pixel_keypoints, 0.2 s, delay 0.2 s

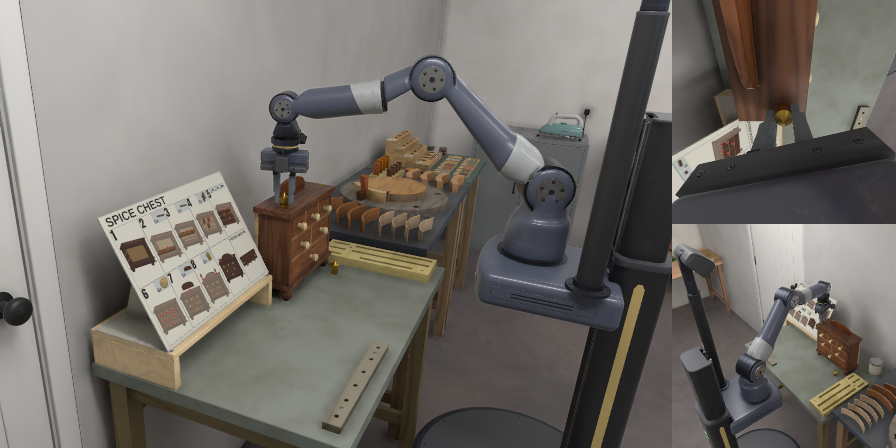R -129 -64 1329, -5 94 35, 99 8 -7, 23. Base. Camera 685, 5 -94 -35

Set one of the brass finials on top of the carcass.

R449390500442456516453466484 B500500500
